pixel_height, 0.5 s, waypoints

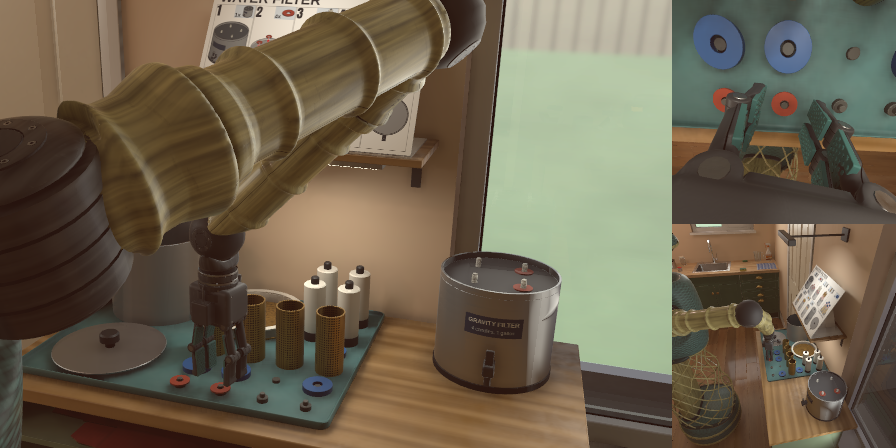R -174 573 1037, 0 100 0, 87 0 -48, 50. Base. Camera 631, 1 30 96, 100 -3 0

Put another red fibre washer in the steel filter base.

R219378032500500500492 B500500500
